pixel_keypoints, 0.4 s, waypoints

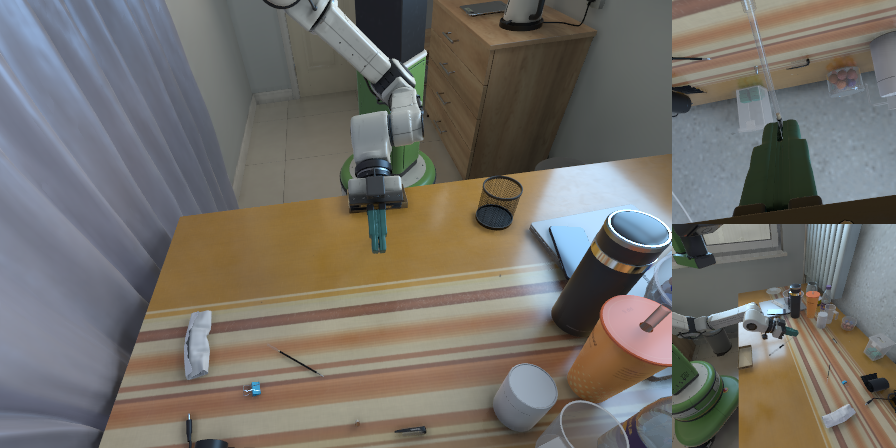R 76 38 624, 4 96 -28, 100 -6 -8, 2. Camera 620, -10 -71 -70

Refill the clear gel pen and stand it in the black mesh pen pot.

R539485426539588479549587480
